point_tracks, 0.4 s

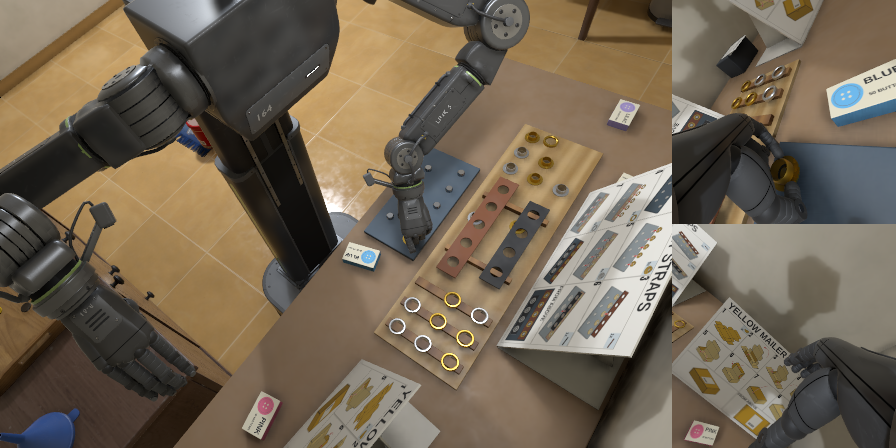R -209 146 541, 17 51 84, 72 52 -46, 81, tips 13 -10 103, 18 89 104, 3 90 105, -11 90 102, -24 88 86. L 164 35 1003, 17 51 84, -12 -84 53, 18, tips 14 -18 91, 14 -59 92, 5 -38 52, -9 -35 47, -18 -35 43. Base. Camera 1690, -17 -51 -84
0: (99.5, 310.5, 0.439)
1: (138.8, 319.0, 0.564)
2: (184.5, 373.1, 0.518)
3: (0.013, -0.010, 0.103)
4: (0.018, 0.089, 0.104)
5: (0.003, 0.090, 0.105)
6: (-0.011, 0.090, 0.102)
7: (-0.024, 0.088, 0.086)
10: (406.6, 209.9, 0.902)
11: (406.8, 231.5, 1.013)
12: (410.3, 246.2, 0.993)
13: (0.014, -0.018, 0.091)
14: (0.014, -0.059, 0.092)
15: (0.005, -0.038, 0.052)
16: (-0.009, -0.035, 0.047)
17: (-0.018, -0.035, 0.043)
base: (0.000, 0.000, 0.000)

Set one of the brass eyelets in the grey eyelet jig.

0: (99.5, 310.5, 0.439)
1: (138.8, 319.2, 0.564)
2: (184.5, 373.2, 0.518)
10: (406.9, 211.7, 0.907)
11: (407.0, 232.6, 1.019)
12: (410.7, 248.0, 0.998)
13: (0.014, -0.016, 0.091)
14: (0.014, -0.060, 0.092)
16: (-0.009, -0.034, 0.047)
